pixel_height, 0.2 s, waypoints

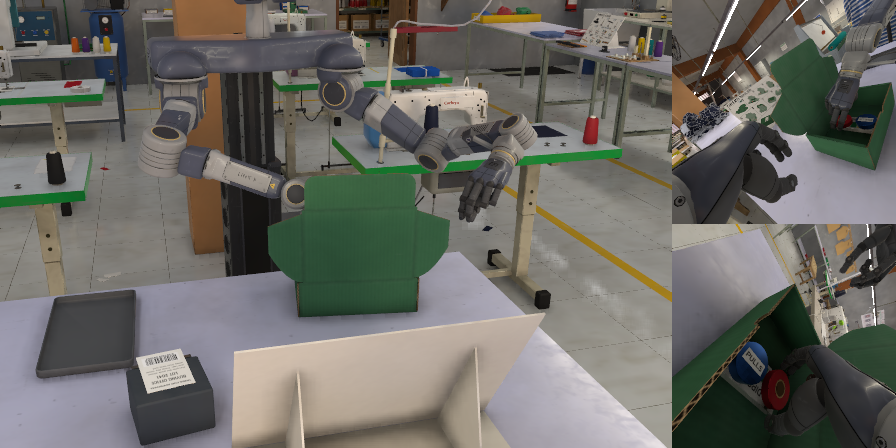R 38 696 1400, 4 91 -42, 100 0 10, 70, tips 15 5 125, 24 89 126, 6 89 125, -10 41 63, -22 39 56. L 293 557 1483, -29 93 -23, 46 34 82, 25, tips 15 -26 125, 24 -67 125, 7 -67 125, -10 -40 66, -22 -39 60. Base. Camera 732, 0 36 93, 100 0 0

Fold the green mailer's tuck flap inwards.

R353286041500500500501t500499500i500501500m500501500r500500501l500501501 L468214175500500500499i499501500r500500499l500501499 B500500500
